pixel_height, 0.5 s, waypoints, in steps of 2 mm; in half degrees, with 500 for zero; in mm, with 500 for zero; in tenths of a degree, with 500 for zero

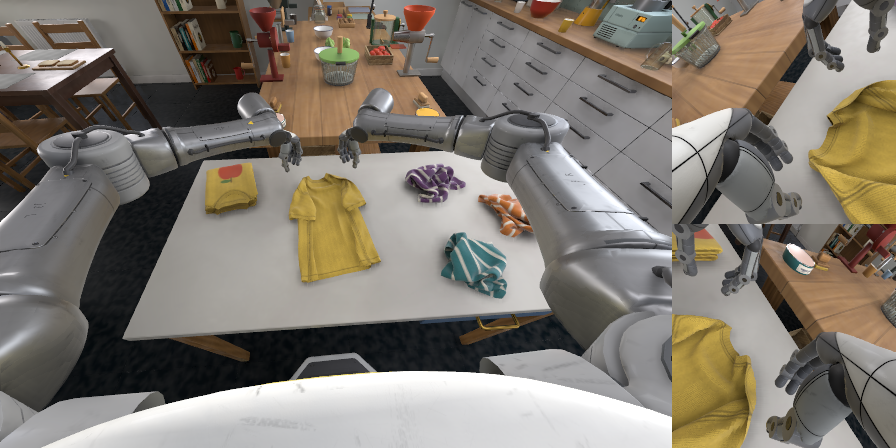R 51 512 665, 7 99 -12, -54 14 83, 35, tips 14 25 134, 25 77 136, 7 77 135, -11 77 131. L -158 512 647, -5 99 -13, -42 -14 -90, 36, tips 14 -25 134, 24 -77 136, 7 -77 135, -12 -77 132. Base. Camera 1411, 0 80 60, 100 0 0

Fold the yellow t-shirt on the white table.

R365162462513488509500t500500500i500500500m500499500r500500500 L279167462514512493501t500500500i500500500m500500500 B500500500
